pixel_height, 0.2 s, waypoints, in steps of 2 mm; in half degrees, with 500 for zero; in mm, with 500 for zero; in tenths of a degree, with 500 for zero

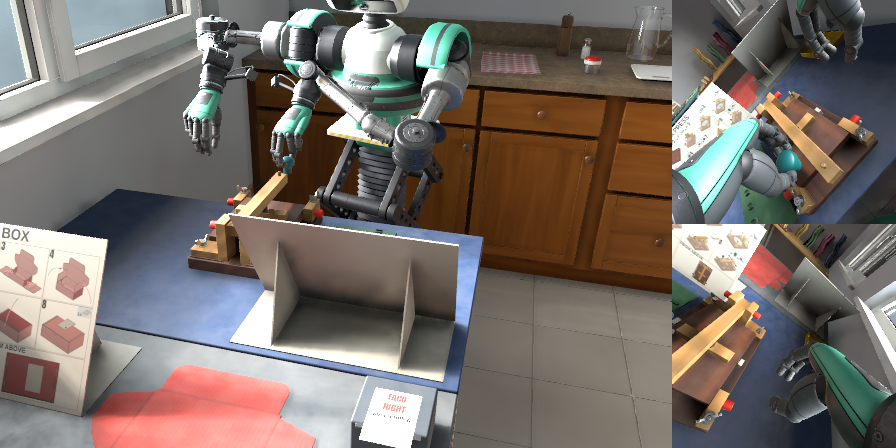R -316 575 1523, 0 100 0, -32 0 -95, 30, tips 15 24 125, 24 70 126, 6 69 125, -10 40 66, -21 39 60. L -122 607 1513, 1 100 -1, 52 1 86, 27, tips 15 -26 124, 24 -67 125, 6 -68 125, -10 -43 56, -22 -42 51. Base. Camera 1542, 0 46 89, 100 0 0

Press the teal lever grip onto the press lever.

R209145483500500500501t500500500i500500500m500499500r500500499l500500500 L279153469501500500485t502475492i498511497m500513495r500500500l501501501 B500500500
